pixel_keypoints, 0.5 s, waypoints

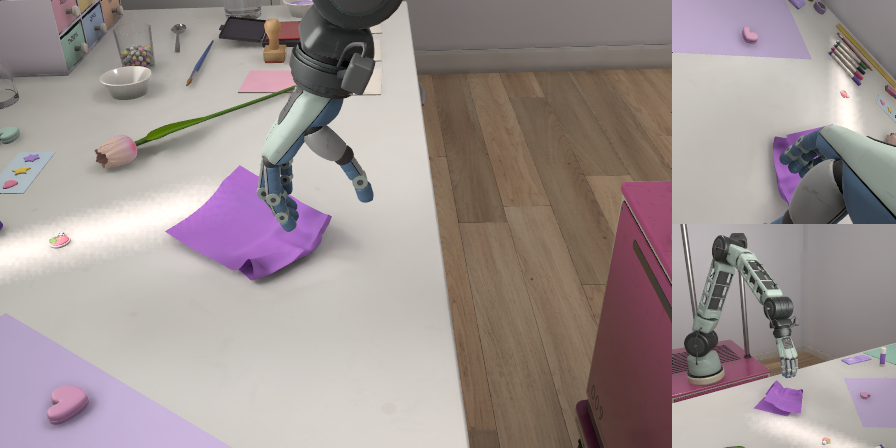R -11 -19 705, 39 78 48, -92 30 26, 63, tips 12 2 105, 18 77 106, 3 77 105, -10 78 102, -24 79 90. Camera 1182, -4 -84 -54

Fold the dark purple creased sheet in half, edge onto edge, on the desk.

R405325493508431526438498503t500500500i500500500r500500500l500500500
